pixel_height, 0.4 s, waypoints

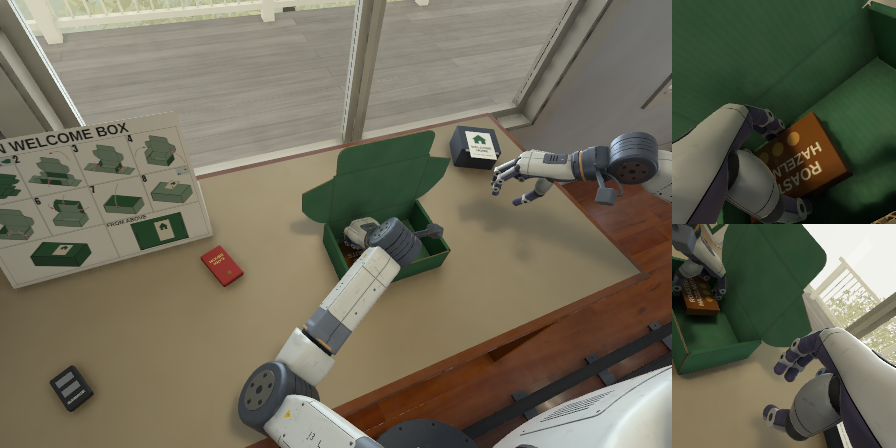R 429 576 529, -18 98 9, -86 -20 47, 34, tips 15 22 124, 24 71 125, 6 71 125, -10 40 66, -21 39 60. L 133 730 462, 0 100 0, 33 0 -95, 70, tips 15 -4 125, 24 -89 125, 7 -89 125, -10 -42 56, -22 -42 51. Base. Camera 775, 7 80 59, 100 -9 0

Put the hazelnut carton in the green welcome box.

R507194199500500500499t500500500i500500500m500500500r500500500l500500500 L363256020500500500486t501485500i500507500m500508499r500500500l501501501 B500500500
